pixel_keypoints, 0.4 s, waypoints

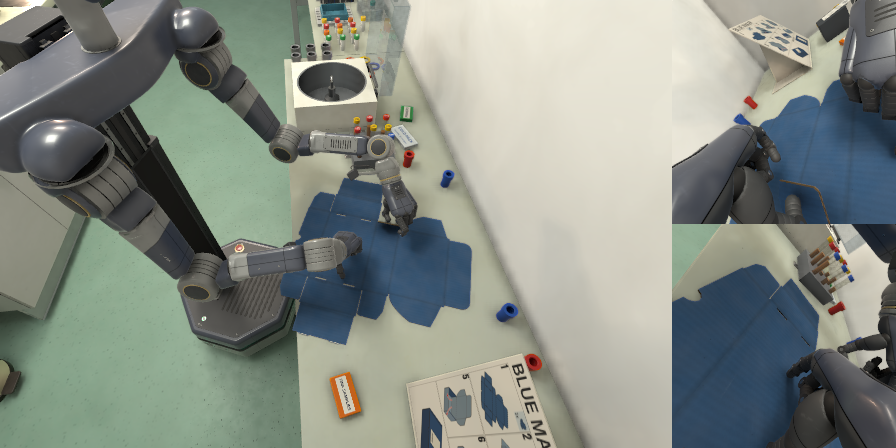R 29 100 932, 22 60 77, 29 -79 54, 63, tips 11 -6 124, 13 99 125, 6 45 63, -10 43 56, -22 42 51. L 172 13 947, 9 72 68, -38 -61 70, 28, tips 20 -17 107, 16 -76 108, 6 -43 74, -10 -41 66, -22 -39 60. Base. Camera 838, 0 -57 -82

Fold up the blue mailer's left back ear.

R501520514505571517512540509t504508502i502491502m500500501r500500500l501499501 L558490503549519514559541513t496501500i499500500m500500500r500500499l501500499 B500500500
